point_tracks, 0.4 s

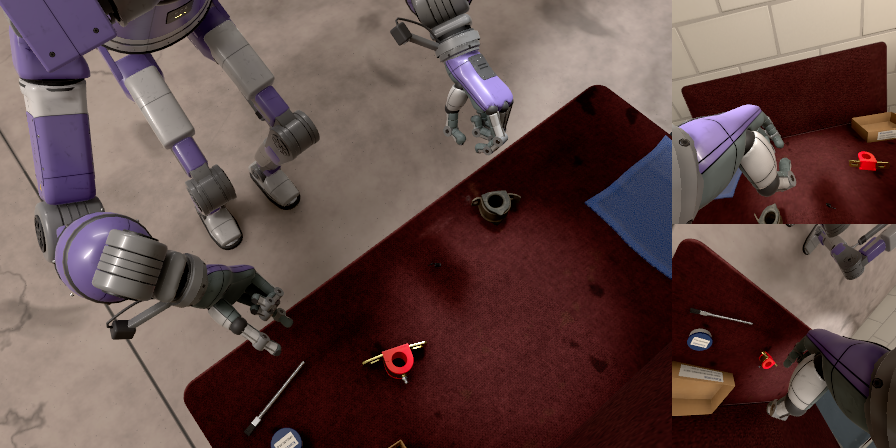R -78 146 790, 78 62 10, 13 -31 94, 39, tips 15 10 125, 15 84 126, 6 43 74, -10 40 66. L 200 -111 878, -4 83 56, -68 -43 59, 9, tips 17 -30 106, 18 -64 108, 6 -43 74, -10 -40 66. Camera 986, -6 -46 -89
0: (206.0, 276.9, 0.779)
1: (272.0, 342.5, 0.763)
2: (281.9, 321.2, 0.818)
3: (0.015, 0.010, 0.125)
4: (0.015, 0.084, 0.126)
5: (0.006, 0.043, 0.074)
6: (-0.010, 0.040, 0.066)
10: (483.6, 70.8, 0.811)
11: (461.0, 145.4, 0.886)
12: (476.8, 152.4, 0.869)
13: (0.017, -0.030, 0.106)
14: (0.018, -0.064, 0.108)
15: (0.006, -0.043, 0.074)
16: (-0.010, -0.040, 0.066)

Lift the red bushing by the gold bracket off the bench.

0: (262.2, 275.5, 0.784)
1: (306.2, 353.8, 0.799)
2: (322.6, 323.6, 0.842)
3: (0.014, 0.009, 0.125)
5: (0.007, 0.043, 0.074)
10: (465.8, 95.3, 0.839)
11: (448.3, 161.3, 0.924)
12: (460.7, 170.1, 0.905)
14: (0.017, -0.064, 0.108)
15: (0.006, -0.044, 0.074)
